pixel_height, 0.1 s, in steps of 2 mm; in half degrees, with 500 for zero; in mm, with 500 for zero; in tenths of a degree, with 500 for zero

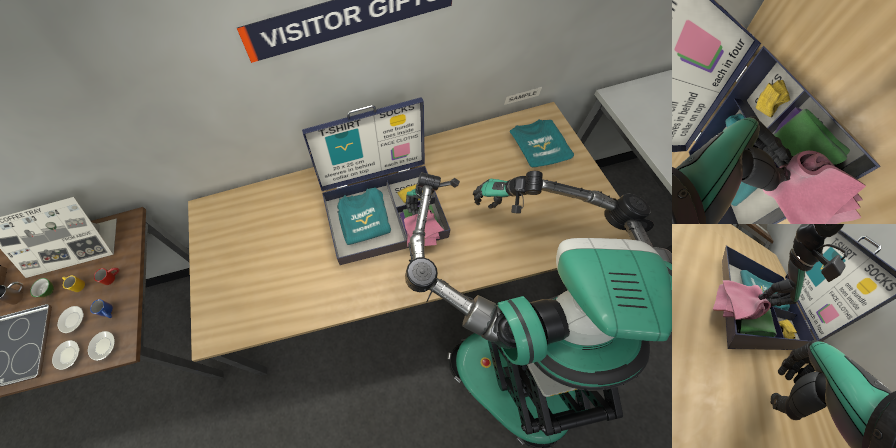R 357 1325 745, -8 100 3, -89 -8 45, 29, tips 15 25 124, 20 69 125, 4 69 125, -13 69 122, -28 71 109. L 120 1353 743, -8 88 -47, 18 -45 -88, 1, tips 4 -30 125, 21 -44 123, 2 -50 126, -13 -47 121, -28 -49 109. Base. Camera 2270, -14 87 47, 99 16 0

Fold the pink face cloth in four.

R484203473500500500499t500500500i500501501m500500500r500501500l500500500 L420212460501500500499t514461485i498513493m504511494r500500500l500500500
